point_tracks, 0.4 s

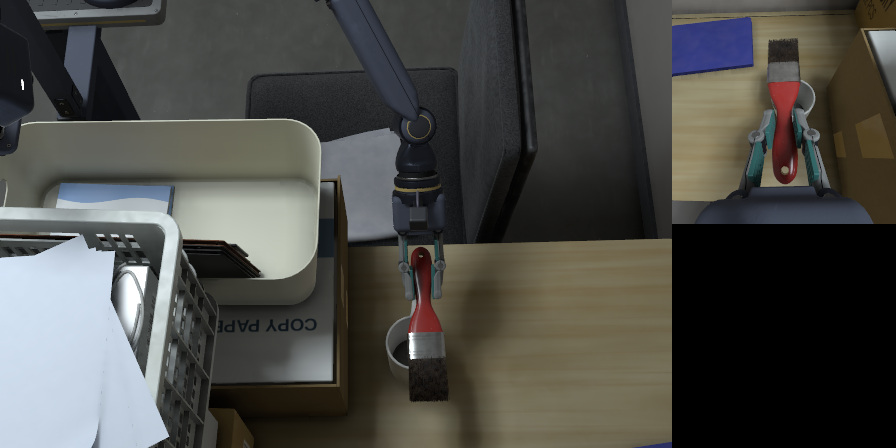R 121 88 1432, 7 97 23, -100 6 5, 24. Camera 2239, -8 -41 -91
0: (417.6, 201.8, 1.405)
1: (437.8, 285.1, 1.431)
2: (406.3, 286.9, 1.433)

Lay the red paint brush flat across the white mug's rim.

0: (408.3, 215.8, 1.425)
1: (420.2, 298.2, 1.452)
2: (405.3, 299.0, 1.453)
